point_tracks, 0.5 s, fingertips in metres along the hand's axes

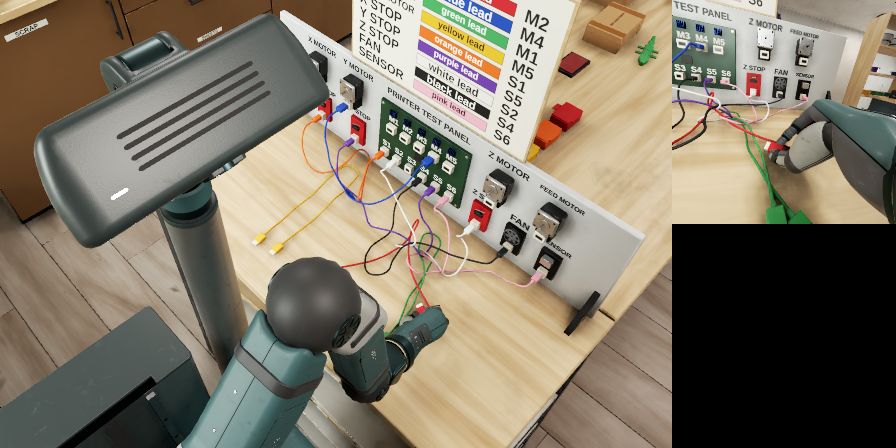R 162 169 1129, 9 -6 99, 92 -39 -11, 2, tips 18 35 123, 16 60 126, 6 44 68. Base. Camera 1009, -1 -62 -78
0: (425.0, 328.3, 1.010)
1: (415.8, 315.6, 1.131)
2: (426.8, 311.2, 1.128)
3 thumb: (0.018, 0.035, 0.123)
4 index: (0.016, 0.060, 0.126)
5 middle: (0.006, 0.044, 0.068)
base: (0.000, 0.000, 0.000)

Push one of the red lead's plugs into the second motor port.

0: (438.8, 323.1, 1.011)
1: (416.8, 313.3, 1.130)
2: (427.3, 312.2, 1.132)
3 thumb: (0.016, 0.037, 0.122)
4 index: (0.017, 0.054, 0.124)
5 middle: (0.007, 0.044, 0.063)
